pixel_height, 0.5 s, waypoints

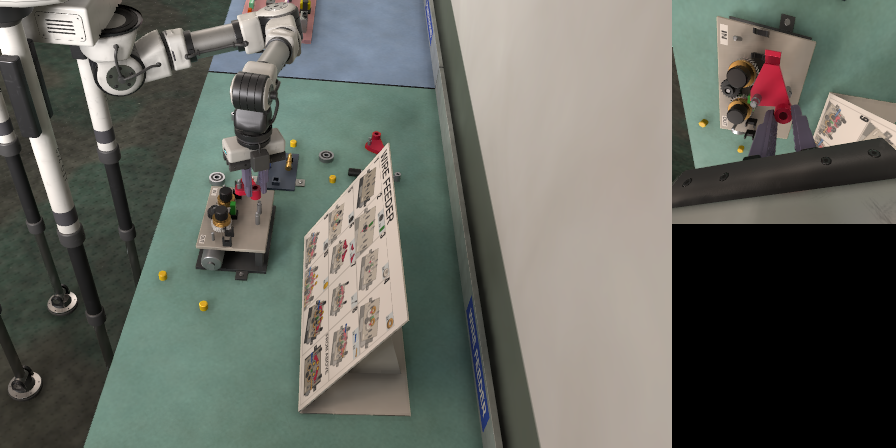R -104 877 1008, 1 100 0, 92 -1 40, 19. Base. Camera 1016, 5 69 72, 100 -7 0

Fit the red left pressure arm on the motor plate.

R258189125501505500493 B500501500
